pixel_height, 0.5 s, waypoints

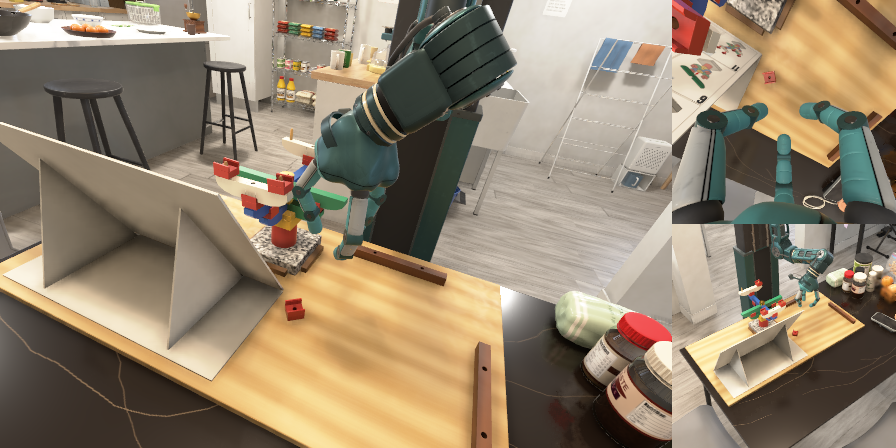R 32 244 362, -7 99 10, 93 10 -35, 44, tips 0 -31 152, 26 15 152, -26 15 152. Base. Camera 444, 6 54 84, 99 -12 0

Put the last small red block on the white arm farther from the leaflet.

R310287108496568510501t500500500i500501500m500500500 B500500500
